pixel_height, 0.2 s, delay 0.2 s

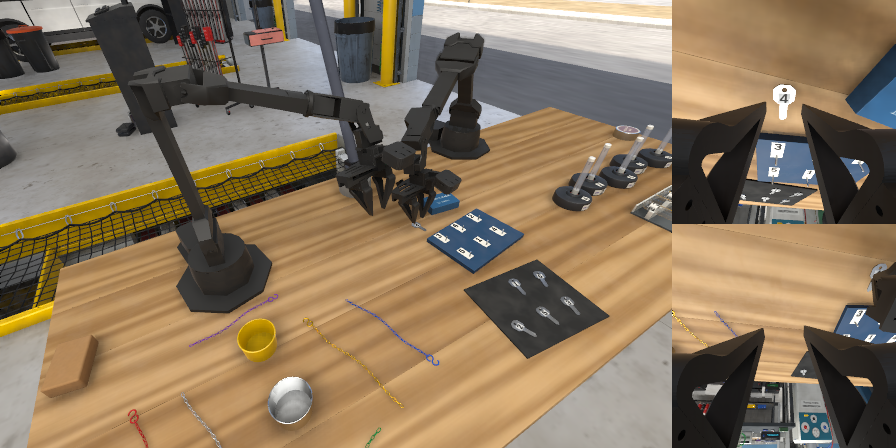R 69 422 563, 20 95 -24, 77 1 64, 36. L 191 535 664, 13 98 -16, 77 0 64, 32. Camera 566, -3 64 77, 100 5 0

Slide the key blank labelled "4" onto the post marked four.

R376206144500500500499 L418217027500500500501
